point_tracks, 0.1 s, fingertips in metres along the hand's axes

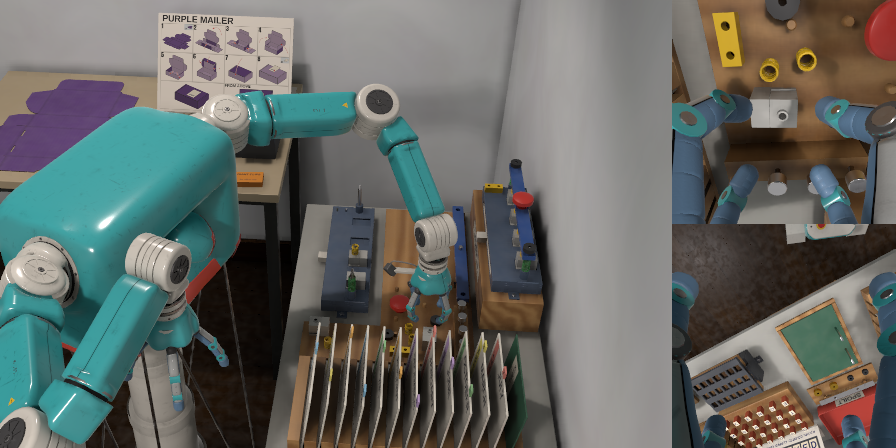R -245 219 1309, -1 78 62, 98 -12 16, 126, tips 0 -73 123, 72 0 123, 0 72 123, -72 0 123. L 199 186 1851, -1 78 62, -61 -49 62, 57, tips 0 35 123, 35 0 123, 0 -35 123, -35 0 123. Base. Camera 1388, 1 -78 -62
0: (165.7, 309.8, 1.234)
1: (126.3, 373.1, 1.298)
2: (222.7, 359.3, 1.320)
3 thumb: (0.000, -0.073, 0.123)
4 index: (0.072, 0.000, 0.123)
5 middle: (0.000, 0.072, 0.123)
6 ring: (-0.072, 0.000, 0.123)
10: (431.2, 267.1, 1.777)
11: (415.2, 299.1, 1.875)
12: (439.2, 318.7, 1.828)
13 thumb: (0.000, 0.035, 0.123)
14 index: (0.035, 0.000, 0.123)
15 middle: (0.000, -0.035, 0.123)
16 ring: (-0.035, 0.000, 0.123)
base: (0.000, 0.000, 0.000)

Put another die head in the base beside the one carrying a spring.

0: (165.4, 309.4, 1.234)
1: (126.1, 372.7, 1.298)
2: (222.4, 358.9, 1.321)
10: (434.5, 270.2, 1.770)
11: (418.4, 302.3, 1.868)
12: (442.7, 322.0, 1.820)
13 thumb: (0.000, 0.036, 0.123)
14 index: (0.036, 0.000, 0.123)
